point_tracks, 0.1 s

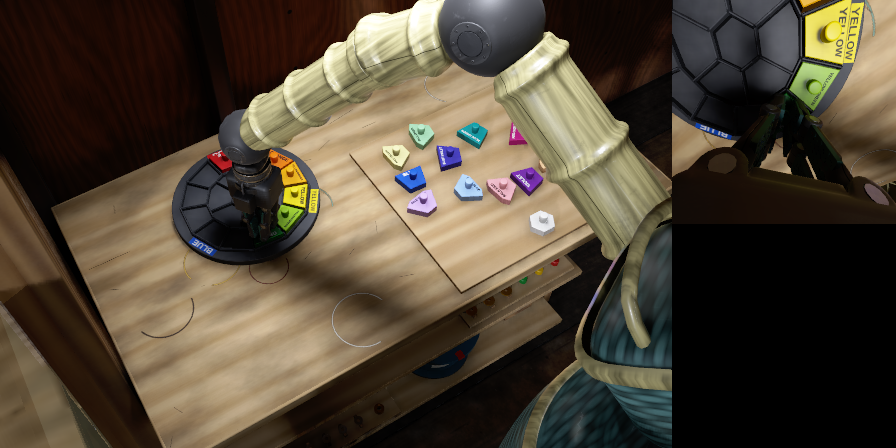R -131 -1 1405, 4 59 81, 91 31 -27, 9. Base. Camera 1188, -4 -58 -81
0: (254.0, 180.6, 1.308)
1: (255.0, 220.0, 1.409)
2: (269.4, 225.0, 1.401)
base: (0.000, 0.000, 0.000)

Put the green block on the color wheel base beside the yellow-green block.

0: (254.0, 180.6, 1.308)
1: (252.1, 218.9, 1.411)
2: (272.5, 226.1, 1.399)
